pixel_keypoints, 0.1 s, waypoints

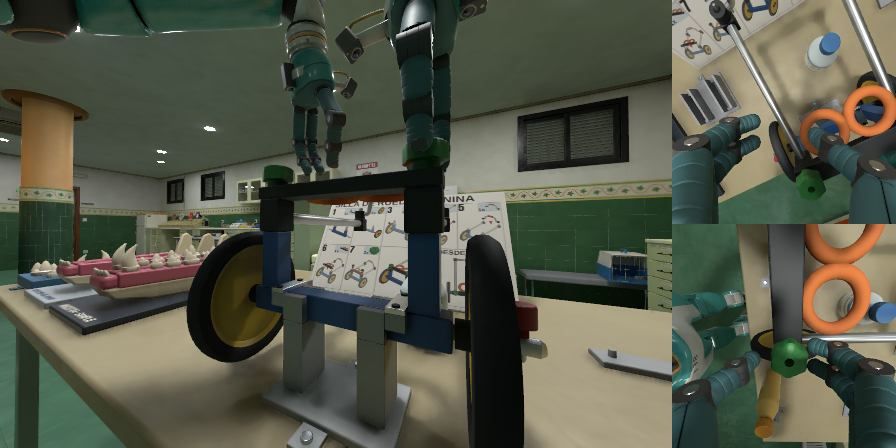R 74 -66 189, 0 100 -3, 45 3 89, 46, tips 0 -32 146, 12 31 147, -12 31 147. L -22 -96 346, 13 98 12, 50 4 -86, 46, tips 0 32 146, 12 -31 147, -12 -31 146. Base. Head 21 -1. Camera 1087, 0 -100 1

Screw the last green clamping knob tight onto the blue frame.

R586177499592362526582397484t500508500i500493500m500492500 L475283505496397494476412506t500500500i500500500m500499500 B500500500 E497501
